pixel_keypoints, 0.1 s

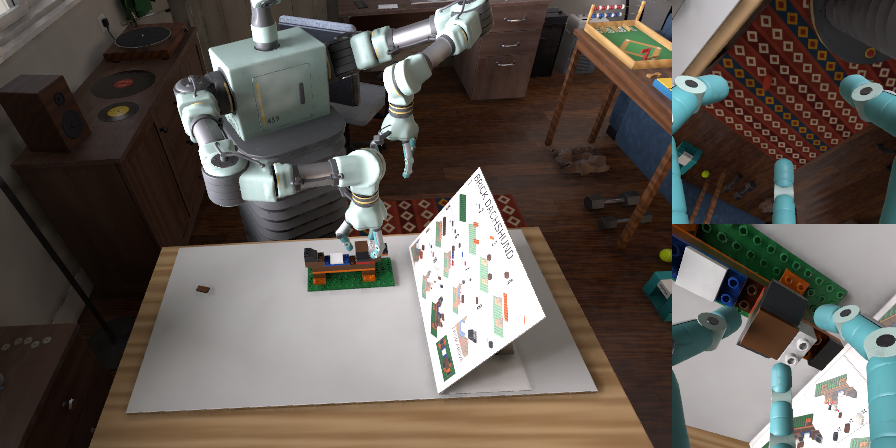R 77 51 1084, 7 71 70, 100 -10 -1, 57, tips 0 -43 145, 33 15 150, -27 13 149. L 169 -169 1203, 5 73 68, -98 -11 18, 90, tips 0 53 147, 46 -27 147, -46 -26 146. Base. Camera 906, -5 -73 -68

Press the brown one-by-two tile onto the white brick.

R529476500513532500547527500t500500500i503505498m494506498 L563348500540404501581409499t500500500i500500500m500500500 B500500500
